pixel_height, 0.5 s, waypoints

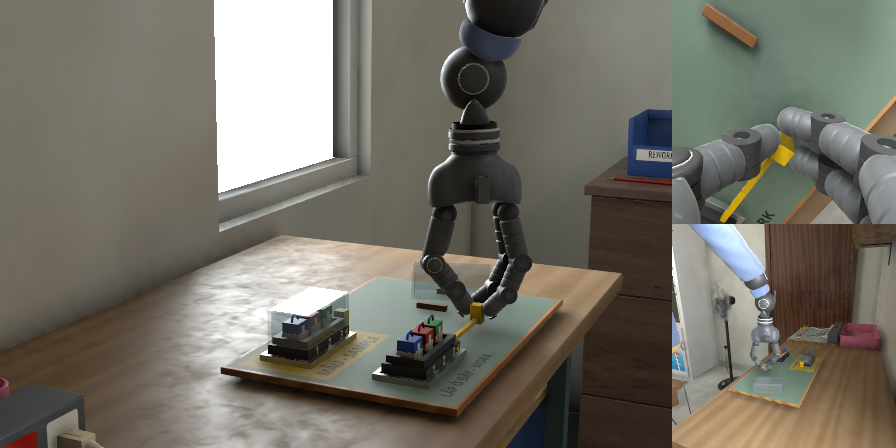R 169 355 1207, 3 100 -5, 100 -3 8, 1, tips 0 -14 176, 15 5 176, -15 14 178. Camera 406, 0 21 98, 100 0 0

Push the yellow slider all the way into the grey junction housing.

R462308051500500500499t500505498i500500500m500491496
